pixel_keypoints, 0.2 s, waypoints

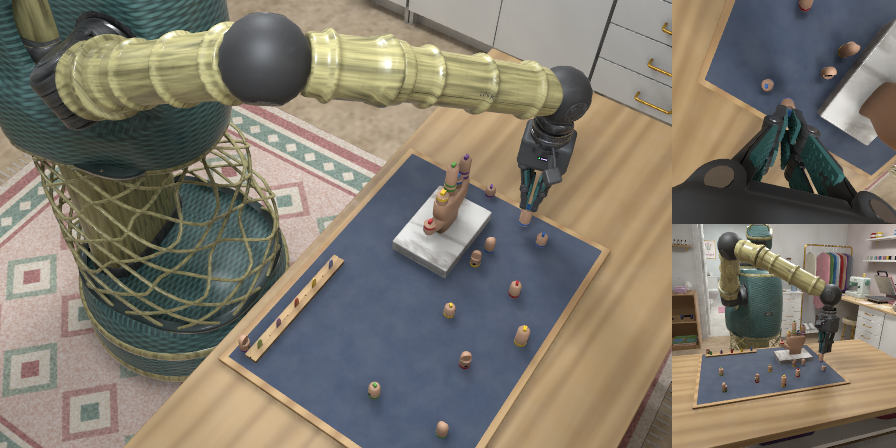R 339 -52 1411, -1 62 79, -94 -27 21, 5. Camera 1168, 1 -62 -79

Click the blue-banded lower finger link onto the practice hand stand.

R702341465694421467682416467
